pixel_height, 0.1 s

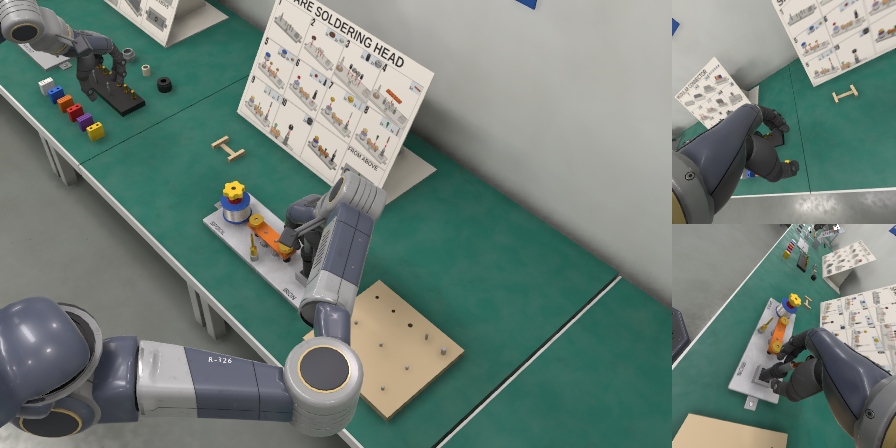R -51 1001 840, 0 100 0, -58 0 82, 31, tips 15 24 125, 24 70 126, 6 70 125, -10 40 66, -21 39 60. L -442 904 1166, 0 100 -1, -53 -1 -85, 48, tips 15 -15 124, 24 -78 125, 6 -78 125, -10 -40 66, -21 -39 60. Base. Camera 1097, 0 74 67, 100 0 0

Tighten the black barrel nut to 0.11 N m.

R308249095500450500501t500500500m500501500r500500500l500500500 L103084193500500500501t500500500i500500500m499500500r500500500l500500500 B500500500
